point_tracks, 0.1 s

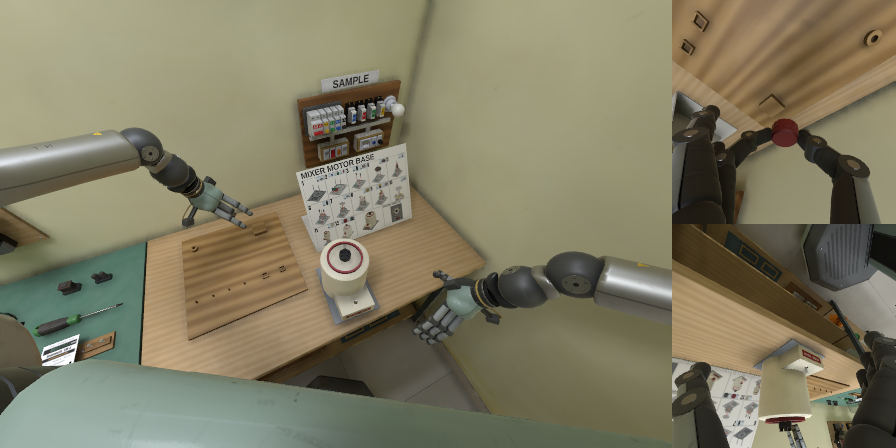R 249 211 628, -43 40 81, -42 70 -58, 126, tips 0 -91 135, 23 90 136, 0 90 136, -23 90 137. L -359 -36 762, 12 38 91, -94 -26 24, 24, tips 0 22 144, 23 -79 145, 0 -19 146, -23 -78 145. Base. Head 7 51. Camera 1570, 0 -63 -78
0: (468.1, 295.1, 0.531)
1: (433.1, 279.2, 0.670)
2: (422.5, 328.3, 0.586)
3: (0.000, -0.091, 0.135)
4: (0.023, 0.090, 0.136)
5: (0.000, 0.090, 0.136)
6: (-0.023, 0.090, 0.137)
10: (200.2, 193.3, 0.652)
11: (218.7, 210.2, 0.767)
12: (229.8, 213.5, 0.757)
13: (0.000, 0.022, 0.144)
14: (0.023, -0.079, 0.145)
15: (0.000, -0.019, 0.146)
16: (-0.023, -0.078, 0.145)
base: (0.000, 0.000, 0.000)
head: (0.115, 0.890)

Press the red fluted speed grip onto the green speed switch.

0: (468.2, 295.1, 0.531)
1: (433.2, 279.2, 0.670)
2: (422.6, 328.3, 0.586)
6: (-0.023, 0.090, 0.136)
10: (211.7, 197.3, 0.630)
11: (230.7, 214.9, 0.743)
12: (238.4, 217.1, 0.736)
13: (0.000, -0.007, 0.130)
14: (0.023, -0.078, 0.145)
15: (0.000, 0.023, 0.120)
16: (-0.023, -0.076, 0.146)
